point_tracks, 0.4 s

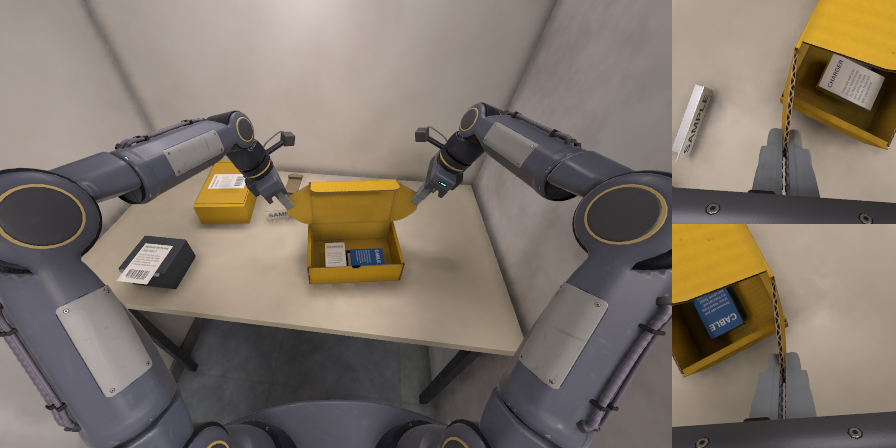R 203 -64 690, -35 55 76, 34 -68 65, 2. L -119 -52 682, 35 53 78, 41 66 -63, 2. Base. Head 0 46. Camera 629, 0 -69 -72
0: (447.7, 163.5, 0.599)
1: (415.3, 200.2, 0.683)
2: (416.7, 194.7, 0.697)
10: (259.7, 169.3, 0.589)
11: (288.2, 204.8, 0.675)
12: (285.5, 199.3, 0.689)
base: (0.000, 0.000, 0.000)
head: (0.000, 0.804)

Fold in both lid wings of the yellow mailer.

0: (442.9, 171.6, 0.581)
1: (411.0, 204.3, 0.675)
2: (414.7, 200.0, 0.686)
10: (267.0, 176.8, 0.571)
11: (293.3, 208.4, 0.667)
12: (288.6, 204.2, 0.677)
